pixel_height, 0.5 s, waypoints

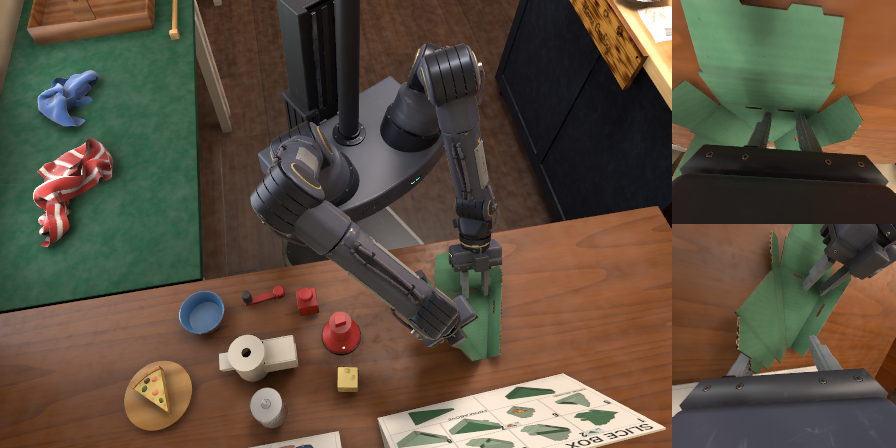R 217 1005 332, 36 91 19, 81 -41 42, 70. L 296 1098 451, 9 81 -58, 99 0 15, 36. Base. Camera 1116, -3 86 50, 100 3 0

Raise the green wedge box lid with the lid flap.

R465320117488501523456 L473291008502500500501 B500500500
